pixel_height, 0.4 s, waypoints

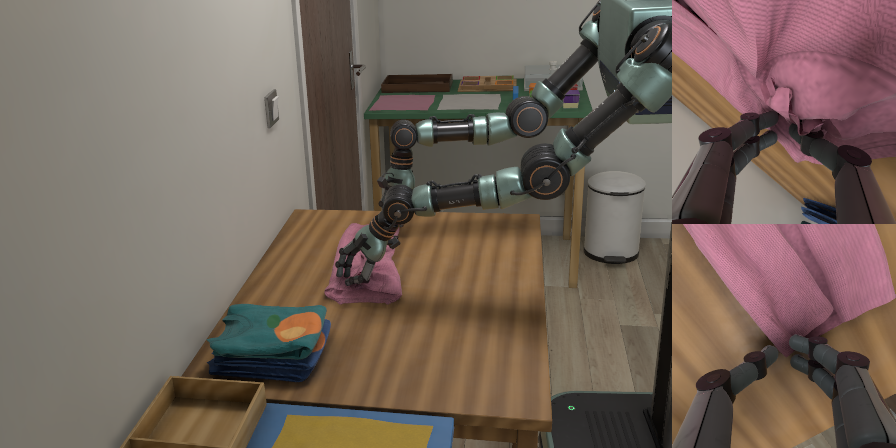R 109 824 1920, -12 99 -9, -74 -3 68, 11, tips 0 -15 145, 12 13 146, -12 14 147. L -29 835 1626, -54 82 18, 38 43 -82, 10, tips 0 14 145, 12 -14 147, -12 -14 147. Base. Camera 861, -3 39 92, 100 7 0

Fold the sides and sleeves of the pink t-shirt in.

R391222036501495500501t500500500i500500500m500501500 L347276023500500500506t500505502i500500500m500500500 B500500500
